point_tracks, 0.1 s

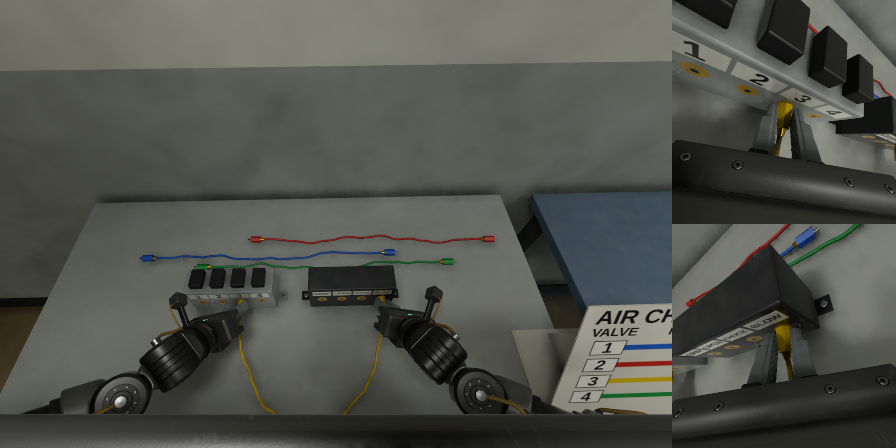R 110 186 759, -31 -18 93, 91 21 35, 16. L -223 192 754, 27 -20 94, 91 -26 -32, 16. Base. Head 0 55. Camera 787, 0 -57 -82
0: (409.9, 328.6, 0.647)
1: (375.8, 302.5, 0.752)
2: (389.4, 304.5, 0.765)
10: (203.7, 333.9, 0.641)
11: (244.2, 305.4, 0.748)
12: (231.3, 308.2, 0.760)
base: (0.000, 0.000, 0.000)
head: (0.000, 0.959)

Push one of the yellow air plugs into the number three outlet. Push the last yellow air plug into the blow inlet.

0: (410.1, 330.4, 0.644)
1: (372.8, 303.3, 0.747)
2: (392.5, 306.0, 0.765)
10: (203.2, 335.4, 0.639)
11: (246.6, 306.0, 0.744)
12: (228.3, 309.9, 0.760)
head: (-0.002, 0.958)
